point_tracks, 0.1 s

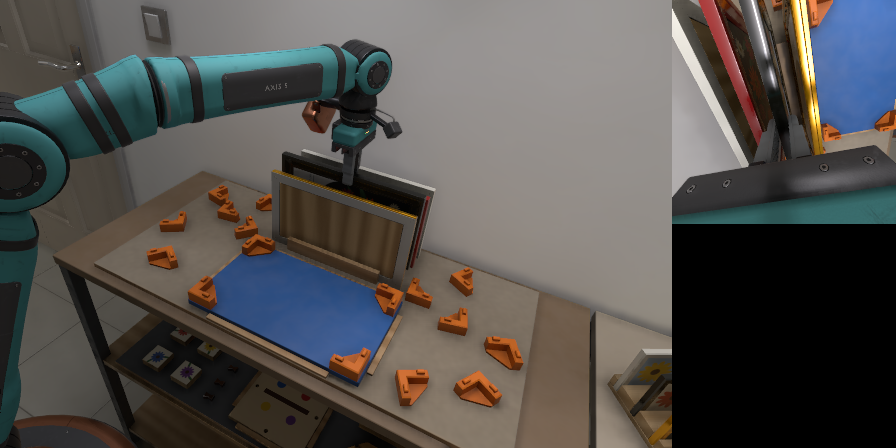R 30 -100 893, -8 81 58, -46 48 -75, 15. Camera 645, 8 -82 -57
0: (355.5, 121.5, 0.824)
1: (352.8, 172.4, 0.906)
2: (345.8, 179.0, 0.880)

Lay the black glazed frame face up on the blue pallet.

0: (356.7, 88.7, 0.778)
1: (353.2, 145.7, 0.858)
2: (348.9, 149.6, 0.843)
